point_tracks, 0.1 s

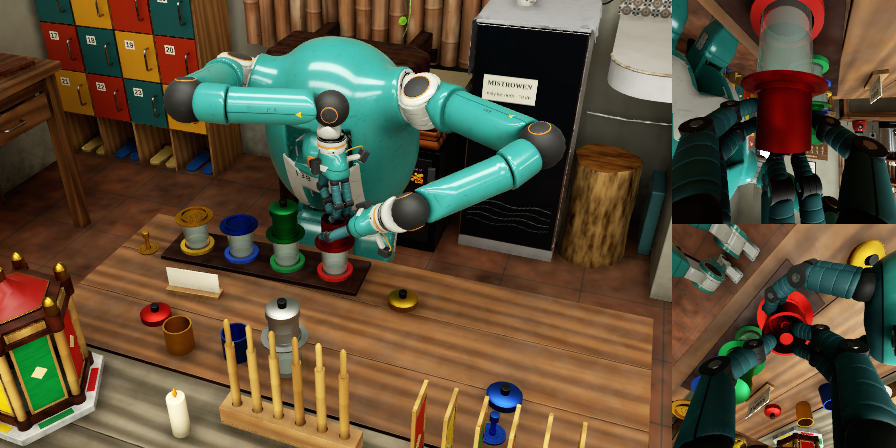R -6 -27 1508, 2 85 53, 48 46 -75, 16, tips 0 -17 145, 12 17 147, -12 16 146. L -2 12 1528, -61 15 78, -68 40 -61, 48, tips 0 33 145, 12 -32 146, -12 -31 146. Base. Camera 1723, -2 -84 -54
0: (331.2, 159.8, 1.444)
1: (328.3, 206.4, 1.521)
2: (336.4, 213.9, 1.494)
3: (0.000, -0.017, 0.145)
4: (0.012, 0.017, 0.147)
5: (-0.012, 0.016, 0.146)
10: (370.3, 219.9, 1.434)
11: (323.3, 235.0, 1.507)
12: (345.0, 222.3, 1.549)
13: (0.000, 0.033, 0.145)
14: (0.012, -0.032, 0.146)
15: (-0.012, -0.031, 0.146)
base: (0.000, 0.000, 0.000)

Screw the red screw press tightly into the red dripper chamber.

0: (330.6, 160.3, 1.443)
1: (324.9, 208.3, 1.516)
2: (339.3, 212.9, 1.499)
10: (370.3, 220.4, 1.435)
11: (325.7, 234.0, 1.512)
12: (342.6, 224.2, 1.544)
13: (0.000, 0.003, 0.134)
14: (0.012, -0.008, 0.139)
15: (-0.012, -0.007, 0.139)
